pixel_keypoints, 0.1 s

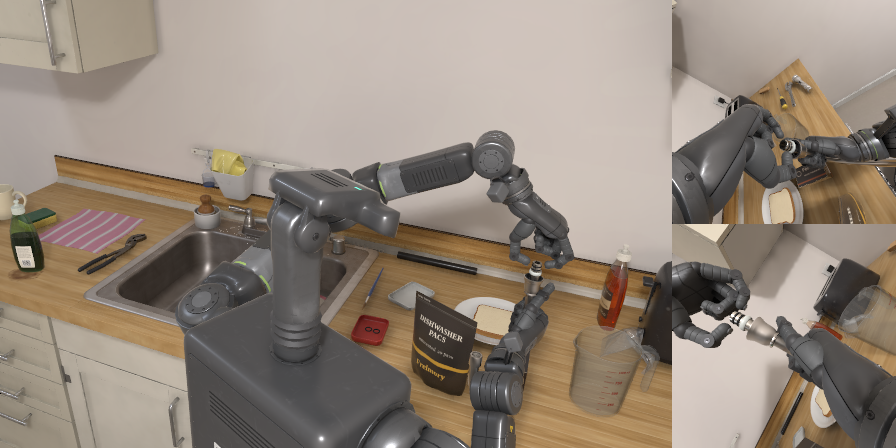R 338 133 1149, -18 -66 73, 98 -11 14, 0, tips 64 96 78, 23 43 57, 5 43 52, -12 41 46, -28 38 49. L 360 78 1068, -2 89 45, -95 -16 27, 13, tips 17 -27 108, 17 -65 108, 6 -44 66, -10 -42 59, -22 -40 53. Base. Camera 865, 2 -90 -45

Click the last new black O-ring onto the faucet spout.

R699674499668602500677600500t500499501i500502499m500503501r500502499l500501499 L711463494688551495710556494t500502499i500497500m500500506r500501505l500500502 B500500500
